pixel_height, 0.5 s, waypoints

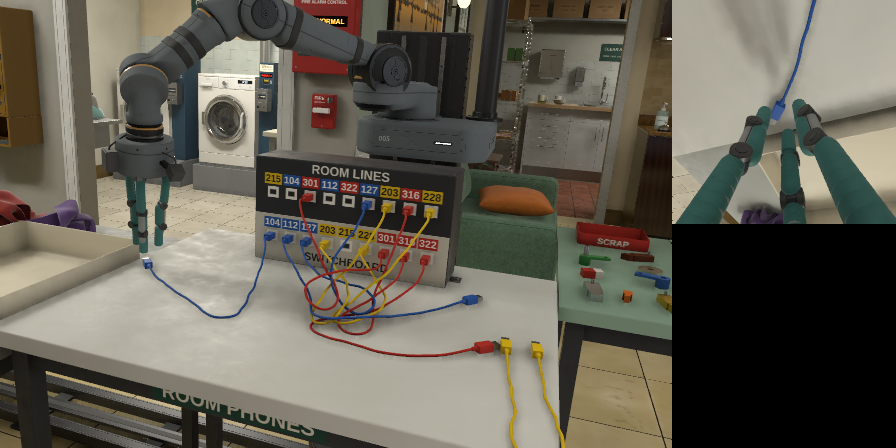R -341 336 1061, -6 99 12, 7 13 -99, 30. Base. Camera 396, 1 26 97, 100 -5 0

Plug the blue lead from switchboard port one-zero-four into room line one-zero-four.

R146260018500495500500 B500500500
